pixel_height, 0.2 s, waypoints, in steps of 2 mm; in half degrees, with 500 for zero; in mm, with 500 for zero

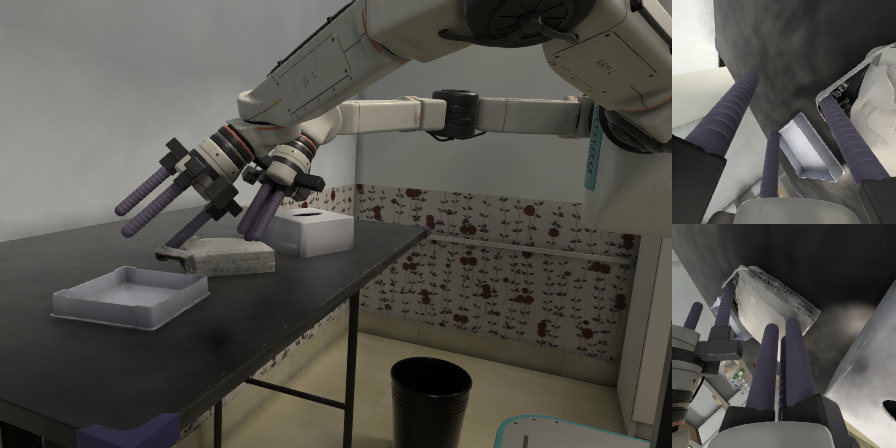R -131 160 755, -38 76 -52, -17 50 85, 12. L -265 141 649, -69 68 -26, 54 72 44, 81. Camera 953, 1 18 98, 100 -4 0

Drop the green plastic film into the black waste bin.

R249236393500500498501 L140222411500503509499
